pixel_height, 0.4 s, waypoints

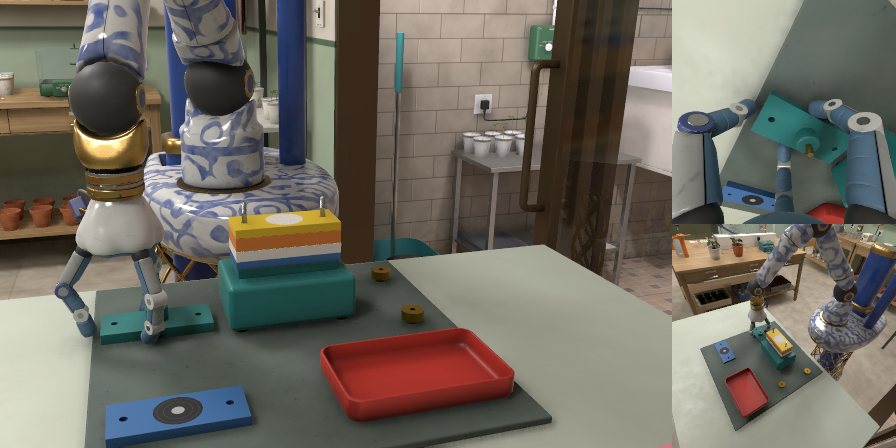R -233 344 708, 0 100 0, 96 0 29, 66, tips 0 -43 146, 34 20 145, -34 20 146. Base. Camera 365, 0 30 95, 100 -1 0

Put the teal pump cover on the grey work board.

R128299047500500500511t500499501i506503501m494503501 B500500500
